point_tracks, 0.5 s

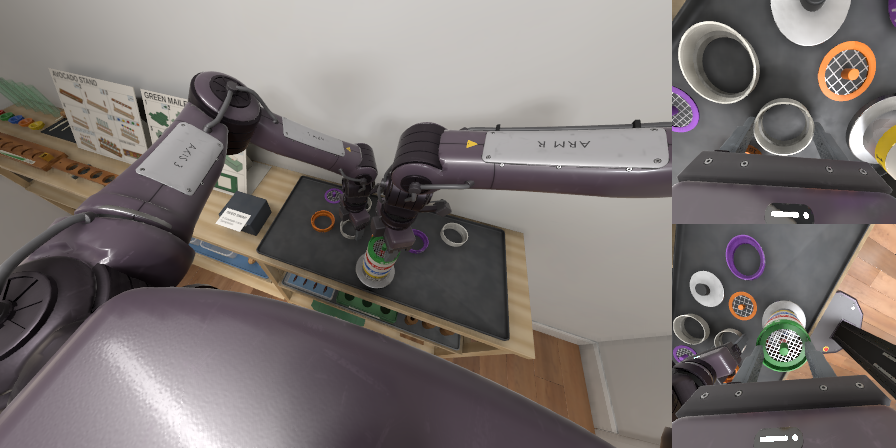R 122 52 553, 0 54 84, 16 83 -53, 59. L 55 8 757, 0 54 84, 42 77 -49, 80. Base. Camera 672, 0 -53 -85
0: (395.2, 216.7, 0.452)
1: (380.0, 230.3, 0.574)
2: (388.9, 258.5, 0.533)
10: (353.7, 203.8, 0.656)
11: (358.2, 237.2, 0.733)
12: (344.8, 214.4, 0.782)
base: (0.000, 0.000, 0.000)

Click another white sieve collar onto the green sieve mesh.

0: (400.5, 209.4, 0.440)
1: (381.8, 219.0, 0.571)
2: (395.6, 260.4, 0.511)
10: (353.9, 202.8, 0.653)
11: (357.7, 235.4, 0.732)
12: (345.5, 214.6, 0.776)
